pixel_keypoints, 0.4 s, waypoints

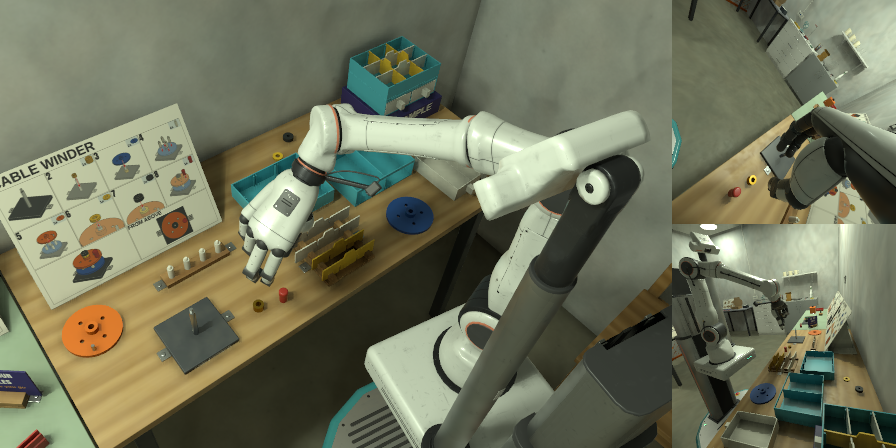R -118 74 1159, -24 56 79, -52 62 -59, 49, tips 21 31 176, 33 102 178, 9 102 177, -14 57 93, -31 55 85. Base. Camera 1913, 7 -64 -77

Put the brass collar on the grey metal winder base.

R448545558448573552428608554t500502500i500499500m500498500r500500500l500500500 B500500500
